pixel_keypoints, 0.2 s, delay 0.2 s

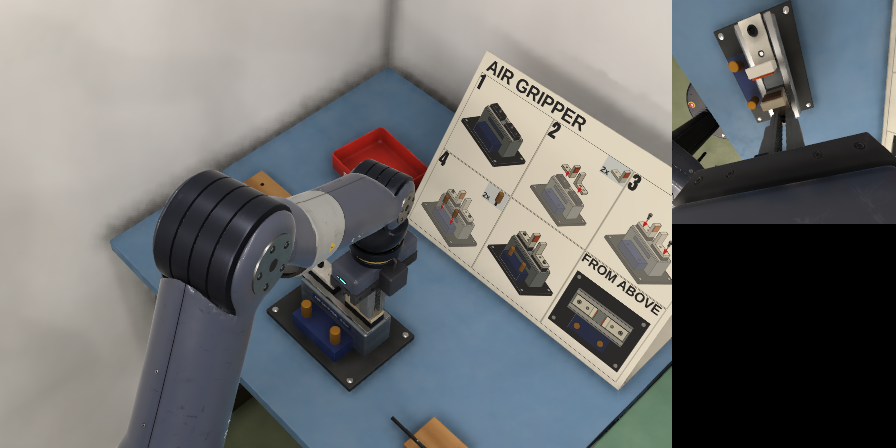R 49 109 1224, 0 64 77, 74 -51 43, 8. Base. Camera 1915, 1 -64 -77

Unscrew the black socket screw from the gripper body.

R539537500535627500534609500 B500500500
